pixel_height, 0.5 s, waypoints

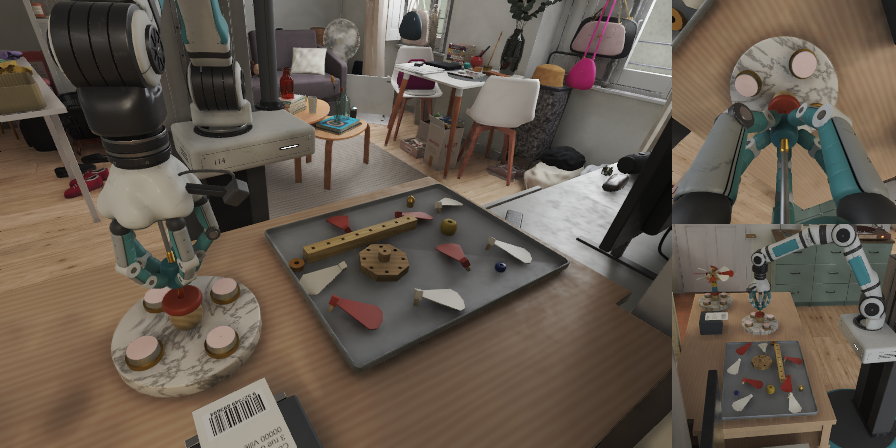R -198 303 346, 0 100 0, -88 0 -48, 27, tips 0 -21 146, 20 -7 146, 12 18 146, -12 18 146, -20 -6 146. Base. Camera 431, 2 56 83, 100 -3 0

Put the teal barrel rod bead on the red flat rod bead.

R174266127489500520485t500505498i494502497m495496497r503495497l507503497 B500500500
